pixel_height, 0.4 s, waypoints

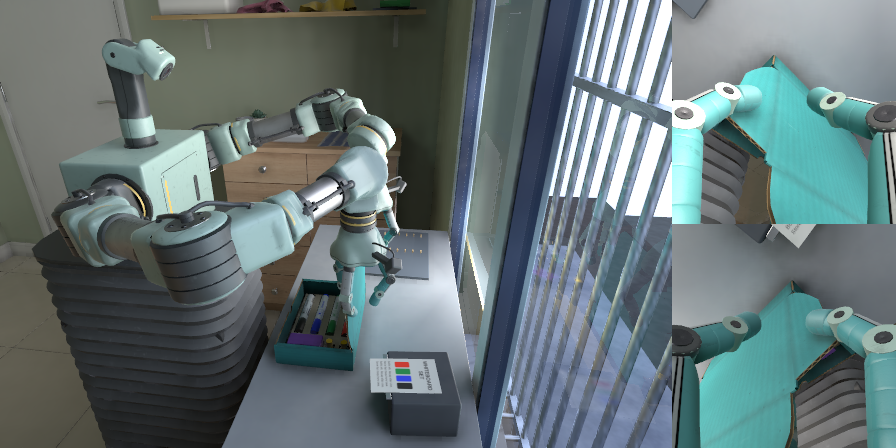R 30 461 635, 0 100 0, -100 0 -9, 40, tips 0 -28 146, 25 13 147, -24 15 147. L 66 462 847, 0 100 1, 92 0 -40, 41, tips 0 28 147, 26 -13 146, -24 -16 147. Base. Camera 626, -1 44 90, 100 2 0

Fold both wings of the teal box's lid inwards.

R354299164500528500499t500500500i497502500m500499500 L366242164500472500499t500500500i498499500m499502500 B500500500
